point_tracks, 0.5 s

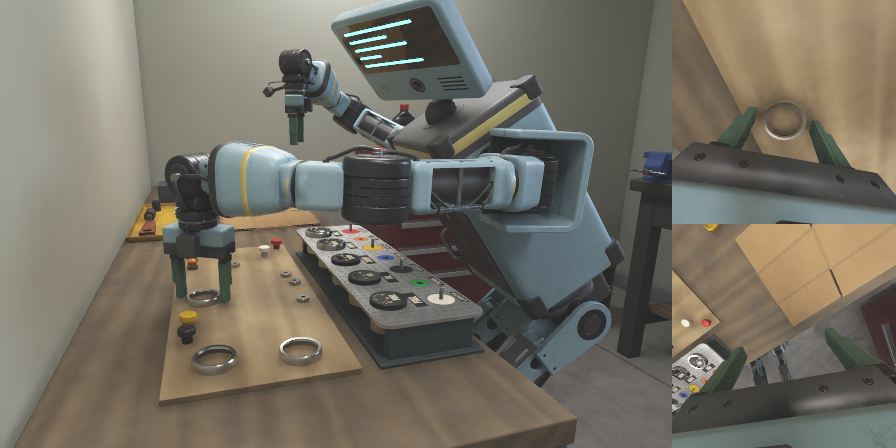R -111 -242 1317, 0 97 24, 7 -24 97, 110. L -234 120 810, 0 97 25, 97 7 -24, 75. Base. Camera 1152, 0 -97 -24
0: (295.2, 94.8, 1.288)
1: (292.5, 139.8, 1.254)
2: (299.2, 137.1, 1.380)
10: (197.4, 225.4, 0.780)
11: (226.6, 294.2, 0.798)
12: (178.2, 288.7, 0.821)
base: (0.000, 0.000, 0.000)

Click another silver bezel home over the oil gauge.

10: (197.0, 221.9, 0.779)
11: (219.6, 290.0, 0.800)
12: (185.5, 286.5, 0.817)
